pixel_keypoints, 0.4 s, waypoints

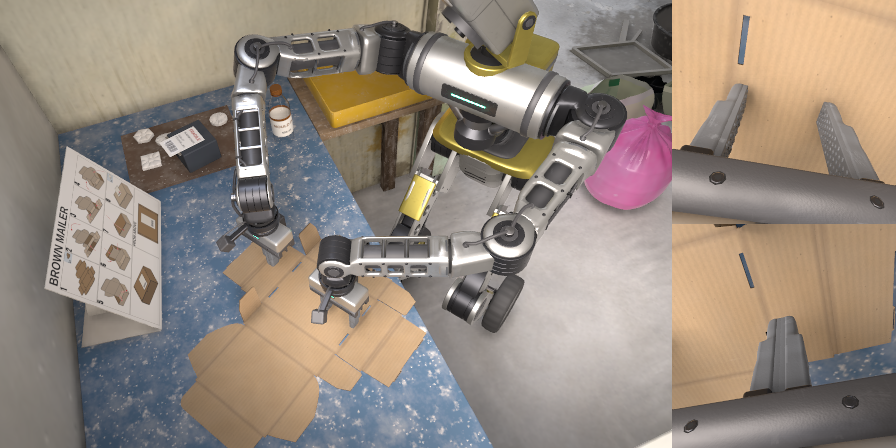R -136 75 1104, 6 61 79, -79 -46 41, 0. L 10 185 1070, 5 61 79, -80 -45 40, 57. Base. Camera 975, -5 -61 -79

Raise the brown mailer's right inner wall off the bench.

R395474547413531540404522543 L501589510488618510520648508 B500500500
